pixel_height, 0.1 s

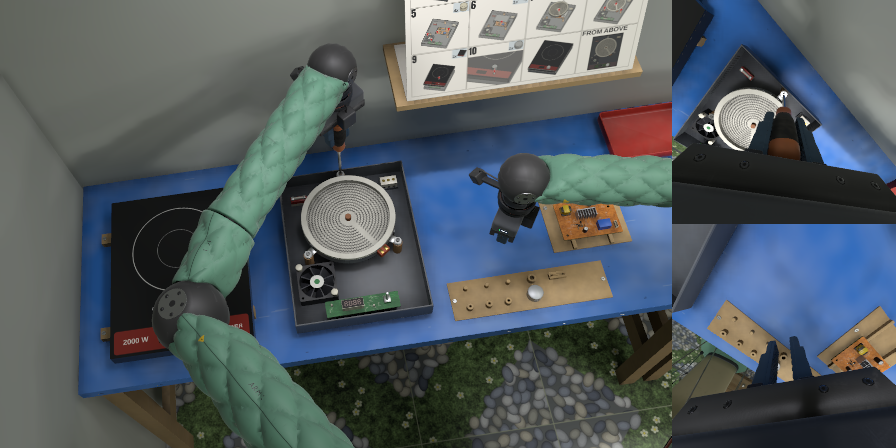R 277 1298 648, 0 100 0, 44 0 90, 17. L -55 1214 834, 0 100 0, 77 0 64, 29. Base. Camera 1415, -4 89 46, 100 5 0

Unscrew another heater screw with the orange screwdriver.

R504232118 L336136197500459500471
